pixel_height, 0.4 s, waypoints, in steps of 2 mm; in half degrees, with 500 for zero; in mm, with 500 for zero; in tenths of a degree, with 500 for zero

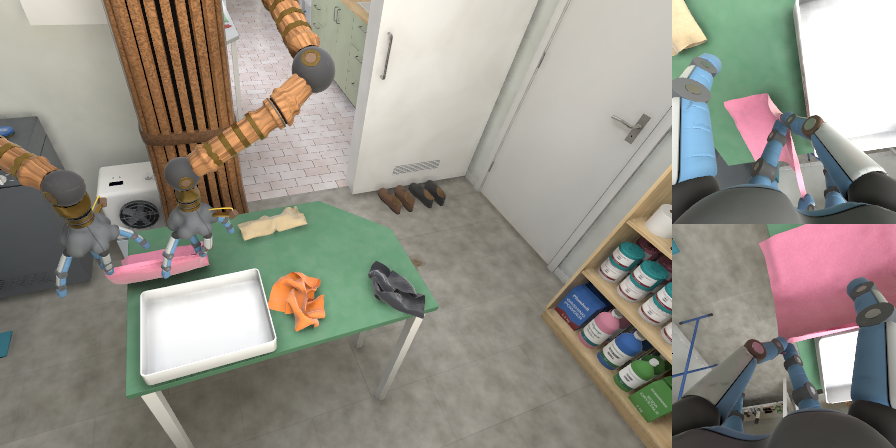R -553 880 655, 0 100 0, 76 0 -64, 0, tips 0 -7 180, 115 0 177, 0 9 183, -115 0 177. L -320 884 739, 0 100 0, 79 0 -61, 0, tips 0 8 181, 115 0 177, 0 -6 182, -115 0 177. Base. Camera 1860, 7 70 71, 100 -9 0

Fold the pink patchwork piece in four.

R106261487500500500501t500519489i501500500m500468481r499500500 L199245485500500499500t500479487i500500500m500529483r500500500
